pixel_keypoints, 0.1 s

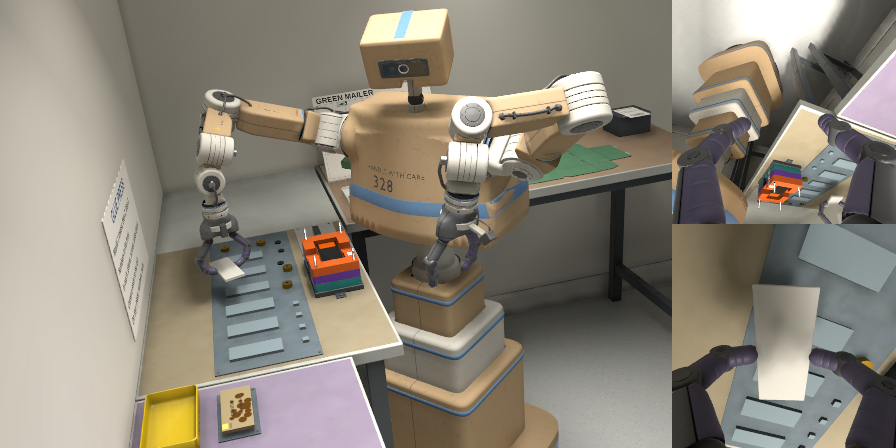R -264 114 1727, 11 92 38, 88 -27 40, 46, tips 0 -32 131, 0 30 131. L 214 90 1335, -3 83 56, -80 32 -51, 68, tips 0 43 146, 0 -42 147. Base. Camera 810, -12 -91 -39

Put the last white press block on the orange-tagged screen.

R404491480404565481423554480t500503499i500495499 L620491500594583499630557501t500501500i500500500 B500500500
